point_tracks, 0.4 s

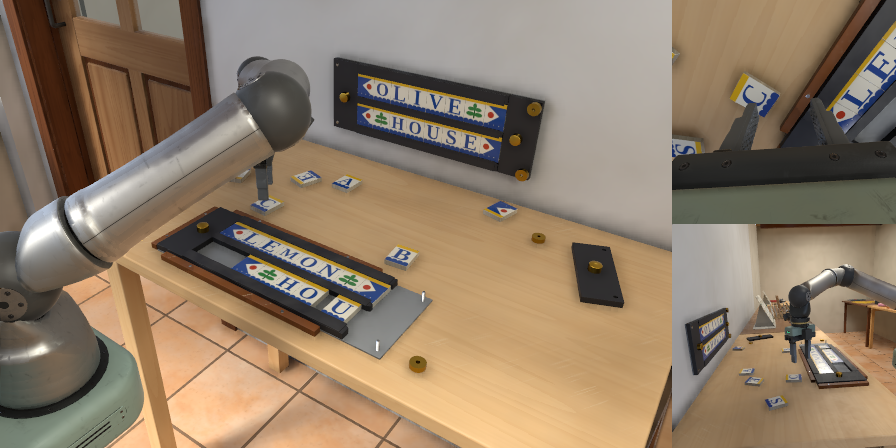R -142 -76 1207, 0 85 53, -3 53 -85, 56. Base. Camera 1512, 0 -85 -53
0: (260.7, 130.0, 1.143)
1: (266.8, 176.5, 1.239)
2: (261.9, 194.5, 1.175)
base: (0.000, 0.000, 0.000)

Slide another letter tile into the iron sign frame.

0: (240.3, 108.3, 1.238)
1: (234.6, 155.0, 1.325)
2: (255.4, 166.3, 1.279)
